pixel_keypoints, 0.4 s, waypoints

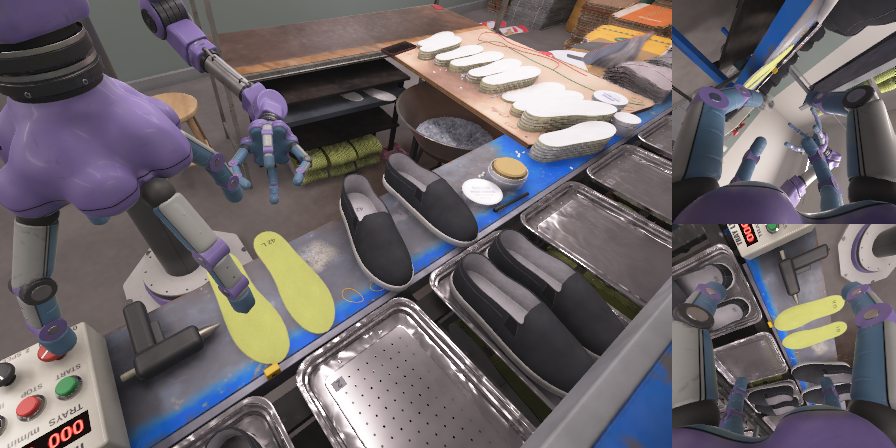R -185 28 348, -1 67 74, 50 -63 59, 195, tips 0 -110 179, 109 0 179, 0 109 179, -109 0 179. L -142 -95 727, 15 79 -59, 99 -8 14, 90, tips 0 55 179, 54 0 179, 0 -54 179, -55 0 179. Camera 564, 1 -67 -74

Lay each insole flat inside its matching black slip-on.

R269399500 L433422529454476529409480540t500500500i499500500m500501500r501500500
